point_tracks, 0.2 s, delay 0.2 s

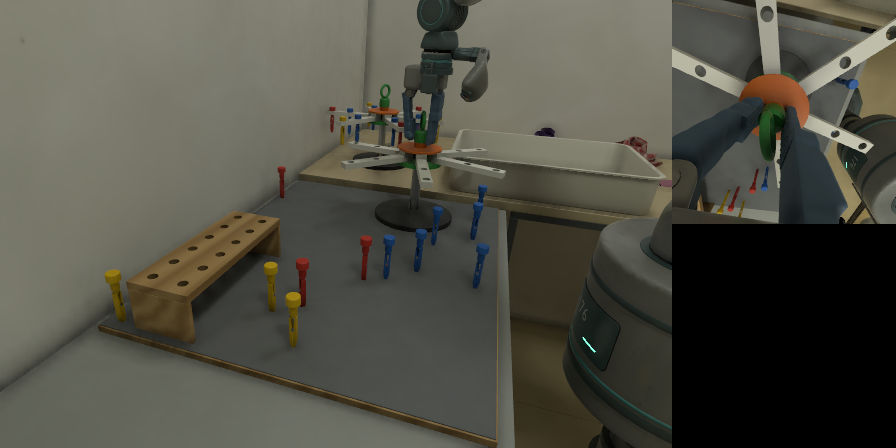R 199 -187 935, -3 91 42, 90 21 -38, 27. Base. Camera 409, 3 -91 -41
0: (433.3, 79.5, 0.884)
1: (416.0, 135.8, 0.944)
2: (437.2, 138.6, 0.926)
base: (0.000, 0.000, 0.000)

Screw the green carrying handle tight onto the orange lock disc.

0: (428.7, 79.4, 0.878)
1: (419.1, 135.8, 0.944)
2: (425.8, 139.6, 0.911)
